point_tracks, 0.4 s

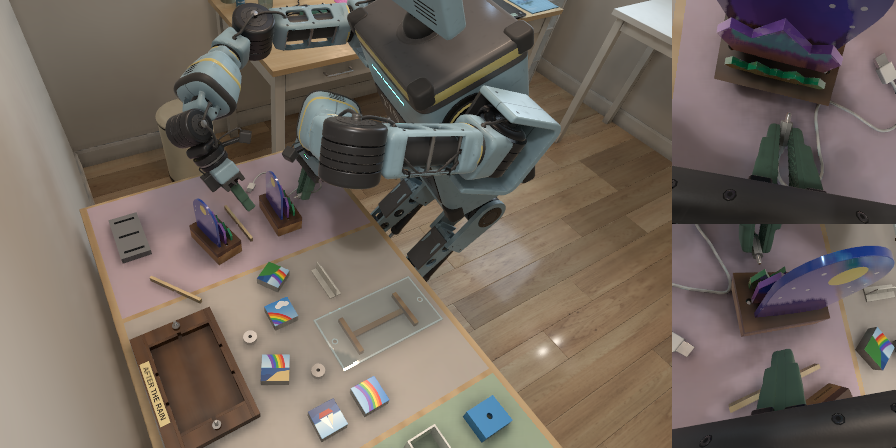R -197 -44 1047, 47 71 53, 48 30 -82, 0. L -77 -76 1109, -28 73 63, -51 -67 54, 11. Base. Camera 813, 9 -67 -74
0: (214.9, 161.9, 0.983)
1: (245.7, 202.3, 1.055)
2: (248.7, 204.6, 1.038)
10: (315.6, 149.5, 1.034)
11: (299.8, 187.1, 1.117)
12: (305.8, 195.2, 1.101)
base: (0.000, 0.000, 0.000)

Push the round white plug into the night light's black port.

0: (223.3, 168.4, 1.005)
1: (252.9, 207.5, 1.077)
2: (255.9, 209.9, 1.061)
10: (312.2, 157.6, 1.045)
11: (297.7, 195.5, 1.126)
12: (301.5, 200.8, 1.115)
